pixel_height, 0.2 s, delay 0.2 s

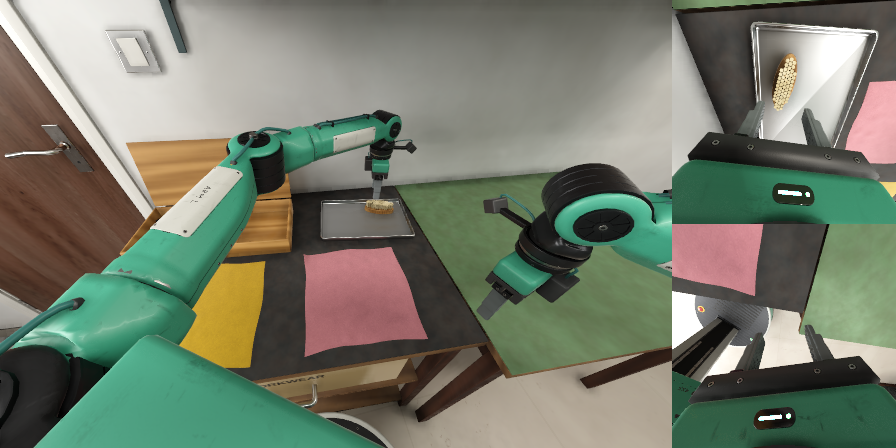R 279 360 200, 0 100 -1, 88 0 47, 60. L 133 426 646, 0 100 -1, -8 -1 -100, 56. Camera 522, 0 67 74, 100 0 0

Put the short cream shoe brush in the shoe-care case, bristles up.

R498301162500500500500 L381192078501500500500
